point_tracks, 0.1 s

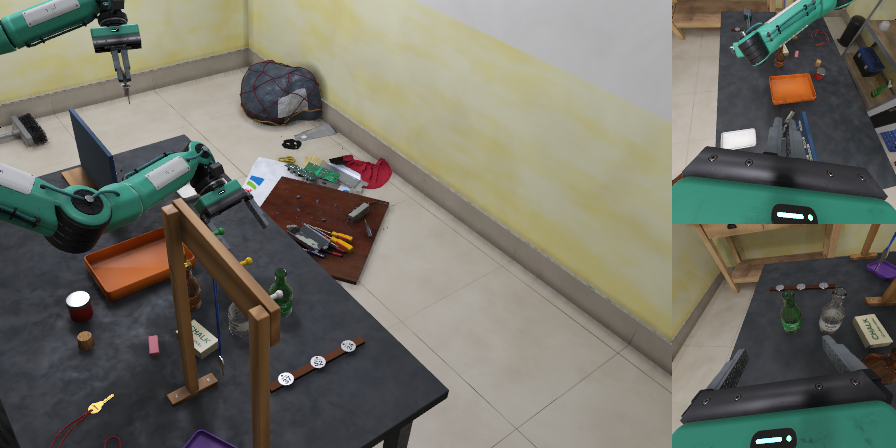R -209 24 1474, 58 81 -4, -65 43 -62, 110. L -516 -360 1566, 22 97 -7, -94 19 -28, 7. Base. Camera 1081, 6 -78 -62
0: (213.7, 190.9, 1.479)
1: (264.1, 221.1, 1.514)
2: (222.0, 246.4, 1.434)
10: (113.6, 28.1, 1.574)
11: (117.4, 75.9, 1.562)
12: (128.9, 74.5, 1.570)
base: (0.000, 0.000, 0.000)

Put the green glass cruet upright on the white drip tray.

0: (213.2, 190.5, 1.478)
1: (263.7, 220.8, 1.514)
2: (221.5, 246.0, 1.433)
10: (113.0, 27.9, 1.574)
11: (118.3, 75.4, 1.563)
12: (126.8, 74.4, 1.569)
base: (0.003, -0.004, 0.000)
